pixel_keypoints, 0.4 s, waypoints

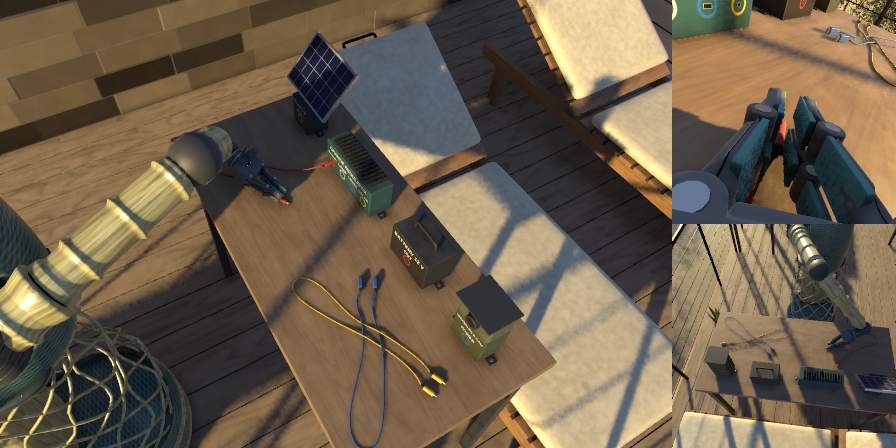R -171 -92 1606, 78 62 -1, -54 67 -50, 11. Base. Camera 1277, 1 -59 -81

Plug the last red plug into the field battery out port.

R411411483446445486442452489 B500500500
